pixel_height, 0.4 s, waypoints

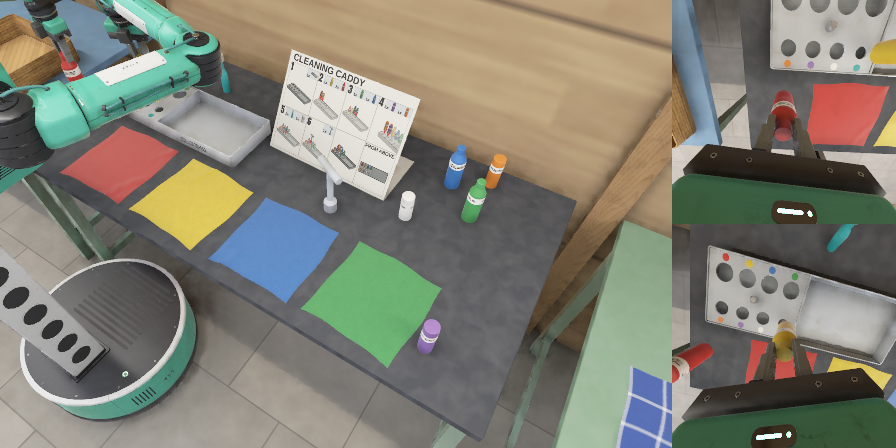R -576 767 1217, 1 99 12, 99 0 -13, 23. L -805 771 1225, 0 100 -1, 78 0 -63, 25. Base. Camera 1008, 0 79 61, 100 0 0

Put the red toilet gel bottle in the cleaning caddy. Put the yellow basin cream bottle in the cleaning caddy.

R135031236501495499478 L065055238500500500475 B500500500
